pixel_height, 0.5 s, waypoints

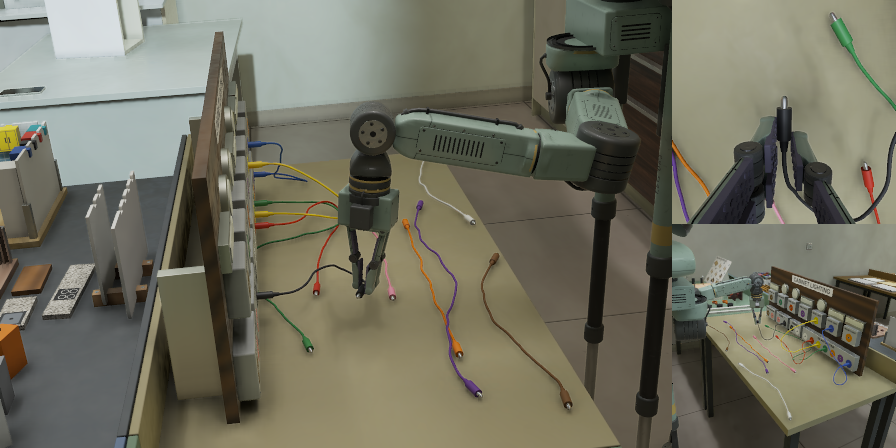R 3 645 1227, -10 99 -5, -94 -8 32, 11. Base. Camera 723, -3 41 91, 100 7 0

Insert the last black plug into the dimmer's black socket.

R329244115498570495489
